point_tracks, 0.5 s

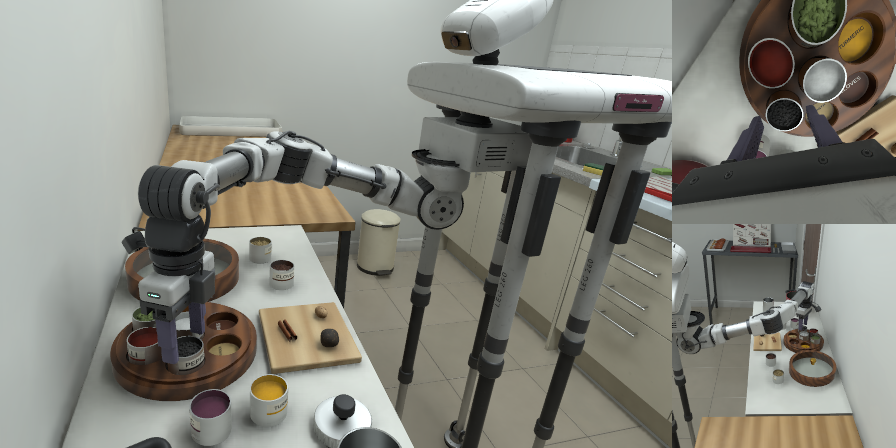R -220 167 646, -6 92 38, 25 -36 90, 60. Base. Camera 485, 7 -92 -38
0: (177.6, 264.9, 0.600)
1: (167.2, 355.4, 0.610)
2: (198.0, 322.6, 0.682)
base: (0.000, 0.000, 0.000)

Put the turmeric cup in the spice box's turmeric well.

0: (232.1, 260.4, 0.557)
1: (217.6, 361.4, 0.561)
2: (248.6, 319.8, 0.646)
